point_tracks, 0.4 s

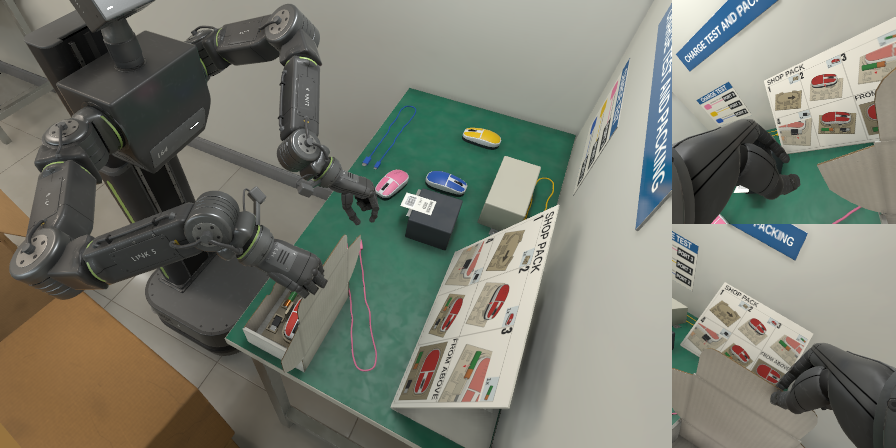R -34 92 703, 31 48 82, 86 22 -46, 0, tips 13 32 105, 14 44 106, 5 37 62, -8 34 55, -18 33 50. L 61 -10 882, 22 80 56, -98 16 15, 9, tips 12 -24 105, 13 -54 105, 5 -37 63, -8 -34 55, -18 -33 50. Base. Camera 1676, -1 -62 -78
0: (285.9, 246.1, 0.605)
1: (309.7, 275.5, 0.708)
2: (319.6, 278.9, 0.699)
3: (0.013, 0.032, 0.105)
4: (0.014, 0.044, 0.106)
5: (0.005, 0.037, 0.062)
6: (-0.008, 0.034, 0.055)
7: (-0.018, 0.033, 0.050)
10: (352.4, 168.7, 0.815)
11: (356.8, 219.2, 0.884)
12: (370.3, 216.9, 0.880)
13: (0.012, -0.024, 0.105)
14: (0.013, -0.054, 0.105)
15: (0.005, -0.037, 0.063)
16: (-0.008, -0.034, 0.055)
17: (-0.018, -0.033, 0.050)
base: (0.000, 0.000, 0.000)

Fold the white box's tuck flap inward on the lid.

0: (268.6, 241.4, 0.622)
1: (301.0, 273.3, 0.718)
2: (310.3, 275.7, 0.708)
3: (0.015, 0.052, 0.095)
4: (0.017, 0.023, 0.095)
5: (0.005, 0.037, 0.059)
6: (-0.008, 0.034, 0.052)
7: (-0.017, 0.033, 0.048)
10: (352.5, 168.8, 0.815)
11: (356.8, 219.2, 0.884)
12: (370.4, 216.9, 0.880)
14: (0.013, -0.055, 0.105)
15: (0.005, -0.037, 0.062)
16: (-0.008, -0.034, 0.056)
